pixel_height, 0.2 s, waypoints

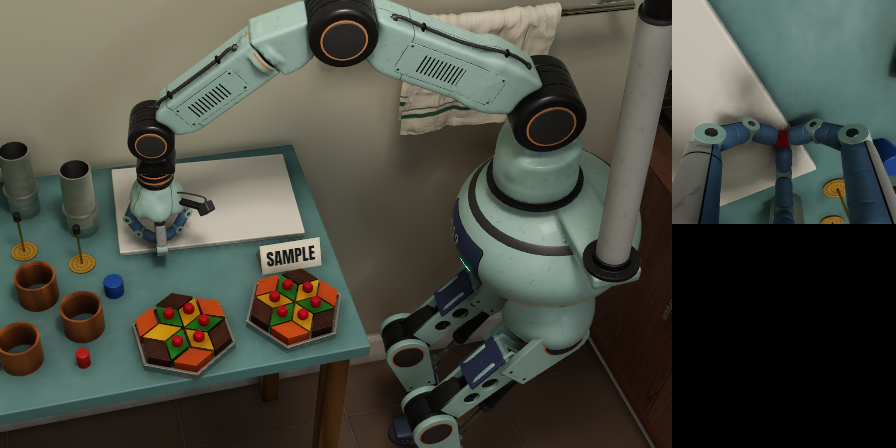R -215 1233 1174, 0 100 0, -73 0 -68, 13, tips 0 -16 132, 11 6 133, -13 7 133. Base. Camera 1248, 5 70 71, 100 -8 0

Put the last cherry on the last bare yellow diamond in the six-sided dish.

R159241016500500500487t500502499i498499498m502499498 B500500500
